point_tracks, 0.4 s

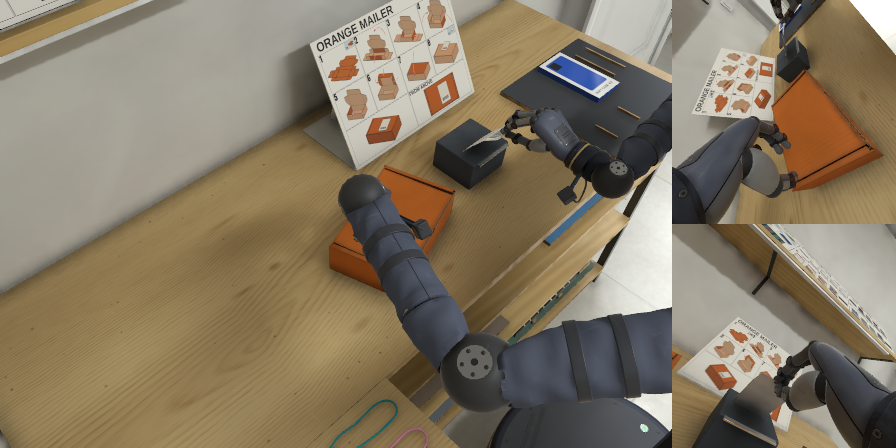R 352 -189 1260, -57 -13 81, -37 -85 -39, 0, tips 15 40 123, 23 51 125, 9 50 125, -9 40 58, -21 40 52. L 52 4 1138, -22 56 80, -40 70 -59, 34, tips 15 -22 124, 24 -71 125, 6 -71 125, -10 -40 66, -21 -40 59. Base. Camera 1855, 0 -65 -76
0: (559.3, 130.4, 1.163)
1: (509.5, 134.6, 1.264)
2: (507.0, 125.7, 1.256)
3: (0.015, 0.040, 0.123)
4: (0.023, 0.051, 0.125)
5: (0.009, 0.050, 0.125)
6: (-0.009, 0.040, 0.058)
7: (-0.021, 0.040, 0.052)
10: (381.4, 185.5, 1.042)
11: (357.7, 235.4, 1.123)
12: (368.5, 214.9, 1.154)
13: (0.015, -0.022, 0.124)
14: (0.024, -0.071, 0.125)
15: (0.006, -0.071, 0.125)
16: (-0.010, -0.040, 0.066)
17: (-0.021, -0.040, 0.059)
base: (0.000, 0.000, 0.000)

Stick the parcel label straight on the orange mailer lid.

0: (535.5, 138.3, 1.128)
1: (483.4, 143.7, 1.225)
2: (480.3, 134.8, 1.216)
3: (0.017, 0.057, 0.116)
4: (0.021, 0.042, 0.121)
5: (0.006, 0.040, 0.119)
6: (-0.010, 0.041, 0.057)
10: (381.5, 185.7, 1.042)
11: (357.7, 235.6, 1.122)
12: (368.5, 215.0, 1.154)
